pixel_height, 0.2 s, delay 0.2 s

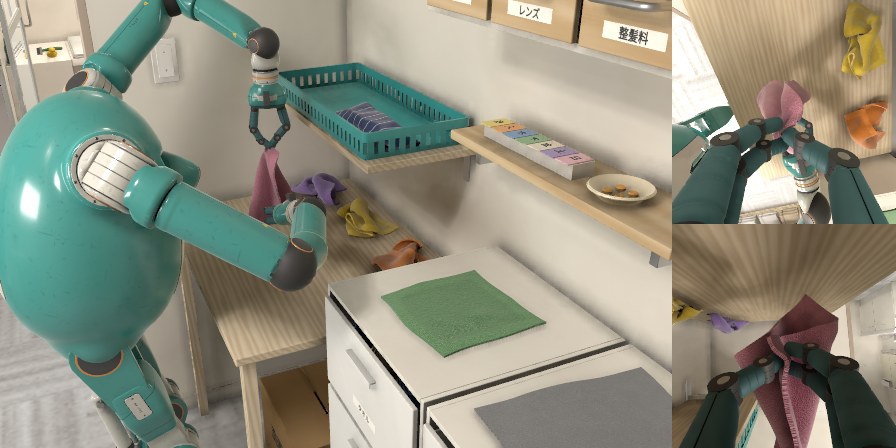R -158 726 1573, -37 38 85, -92 0 -39, 0, tips 0 -6 143, 12 8 145, -12 7 144. L -173 555 1609, -1 100 0, 100 0 6, 0, tips 0 7 143, 12 -9 146, -12 -1 143. Base. Camera 868, -1 43 90, 100 3 0

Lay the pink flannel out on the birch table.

R279212145491501496500t500509495i500493497m500493497 L268141312496497500500t500489495i500512495m500503499 B500500500
